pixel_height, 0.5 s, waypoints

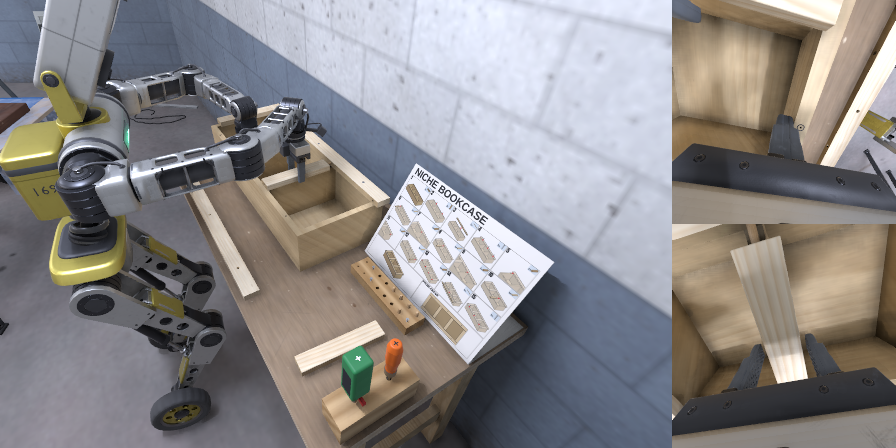R -119 655 979, -1 100 -1, 52 0 -85, 58. L -266 678 1034, 0 100 0, -85 -1 -52, 0. Base. Camera 810, 0 66 75, 100 -1 0

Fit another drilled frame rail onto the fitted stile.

R292174154500500500498 L252168132500500499500 B500500500
